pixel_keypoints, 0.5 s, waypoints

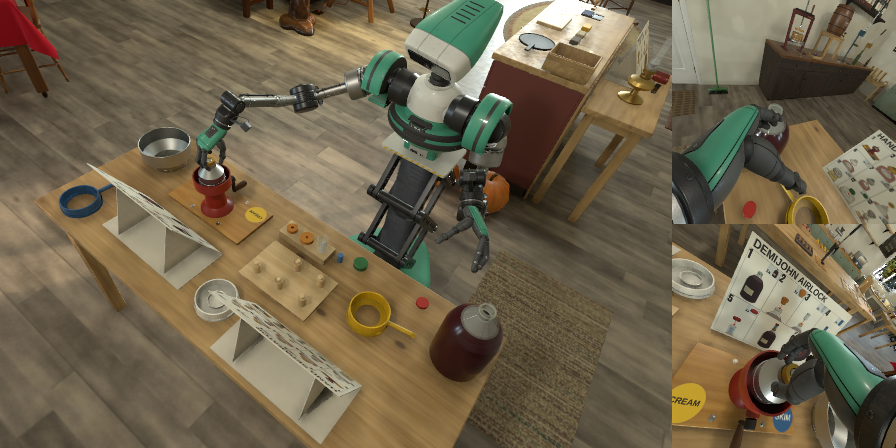R -416 -206 1401, -9 66 75, -75 45 -49, 36, tips 14 21 124, 24 72 125, 6 72 125, -10 41 66, -21 39 59. L 324 79 1101, -64 77 4, -68 -59 44, 96, tips 15 12 123, 21 -106 124, 4 -106 125, -13 -107 122, -28 -104 102. Base. Camera 1182, 9 -66 -74

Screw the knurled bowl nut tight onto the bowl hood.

R368356516379395513368403517t501501500i500500500m500497499r500500500l499500500 L648491500602523500637563500 B501501500
